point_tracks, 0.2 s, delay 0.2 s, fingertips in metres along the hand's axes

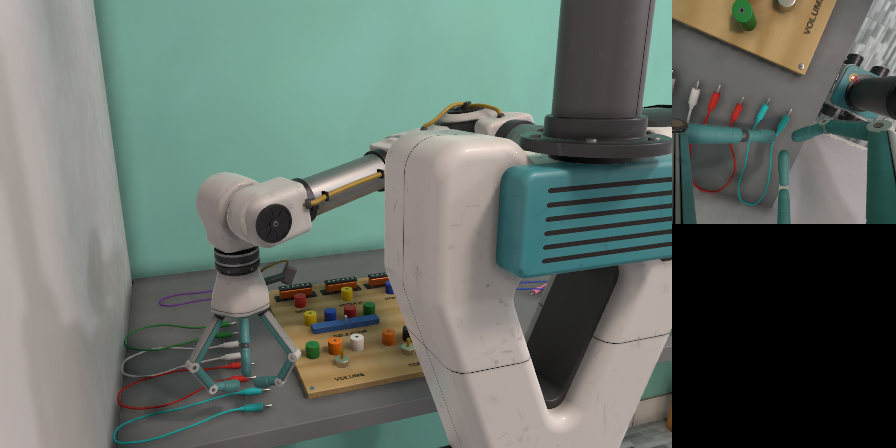R -129 251 788, 1 95 31, 17 31 -94, 23, tips 0 -19 167, 16 9 167, -16 9 167. Base. Camera 516, -1 -95 -31
0: (241.3, 321.5, 0.750)
1: (246.6, 385.9, 0.808)
2: (247.0, 403.9, 0.768)
3 thumb: (0.000, -0.019, 0.167)
4 index: (0.016, 0.009, 0.167)
5 middle: (-0.016, 0.009, 0.167)
base: (0.000, 0.000, 0.000)

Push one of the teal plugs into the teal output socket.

0: (240.2, 324.7, 0.753)
1: (245.3, 388.5, 0.811)
2: (246.2, 406.5, 0.771)
